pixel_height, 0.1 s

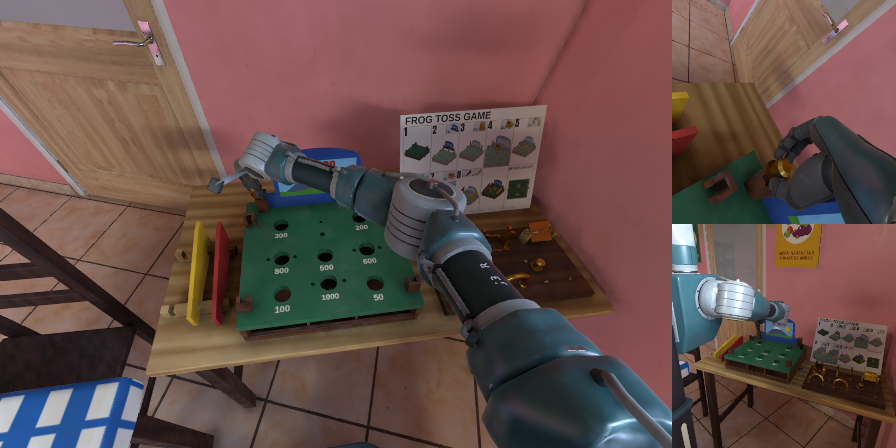R -209 537 563, 3 99 15, -61 -10 78, 23, tips 15 28 124, 24 65 125, 6 67 126, -10 43 57, -22 42 51. Base. Head -8 50. Camera 672, 0 77 64, 100 0 0

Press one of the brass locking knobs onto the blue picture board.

R254189135500500500510t500495500i500506500m500503500r500498506l500499503 B500500500
